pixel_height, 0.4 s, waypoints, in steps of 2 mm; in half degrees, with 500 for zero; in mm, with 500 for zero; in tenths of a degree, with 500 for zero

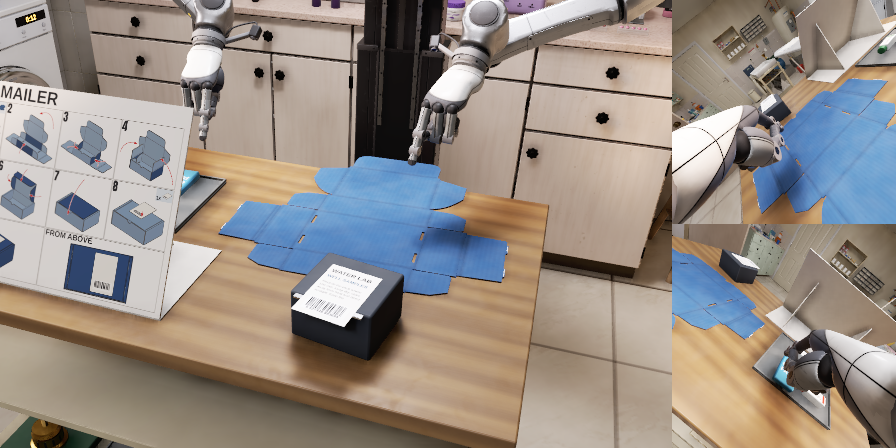R -241 513 1243, 0 100 -8, -18 -8 -98, 0, tips 28 88 99, 25 116 133, 5 43 70, -10 43 72. L 173 482 1059, -8 99 -12, 52 14 84, 0, tips 28 -88 99, 25 -117 133, 5 -44 70, -11 -43 71. Base. Camera 1410, 1 51 86, 100 -1 0

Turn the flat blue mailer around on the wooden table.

R231151443493492502500t500503495i500500501m501499500r500499500 L470183427492517505500t501497495i500502501m500500499r500500500 B500500500
